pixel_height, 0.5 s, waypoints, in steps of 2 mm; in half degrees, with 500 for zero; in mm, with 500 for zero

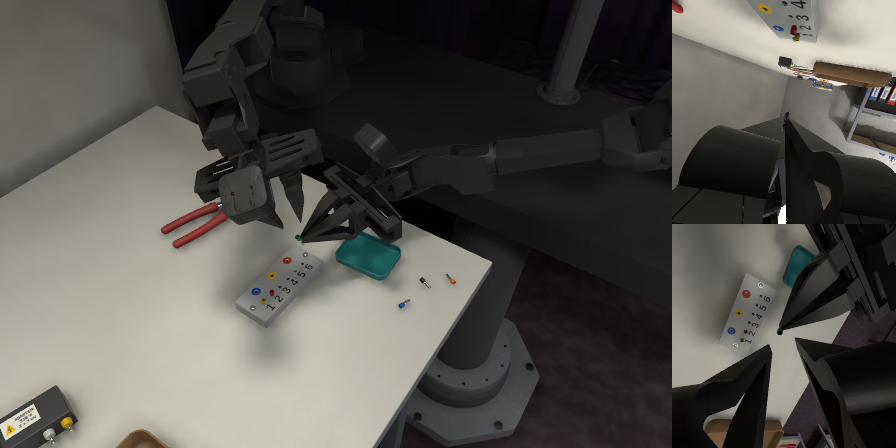R -64 473 473, 32 95 -2, 94 -31 13, 23. L -41 517 488, -82 9 -57, 57 -4 -82, 3. Camera 1433, 0 71 70, 100 1 0

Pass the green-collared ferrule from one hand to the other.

R289229471499500500497 L308233458500500500497
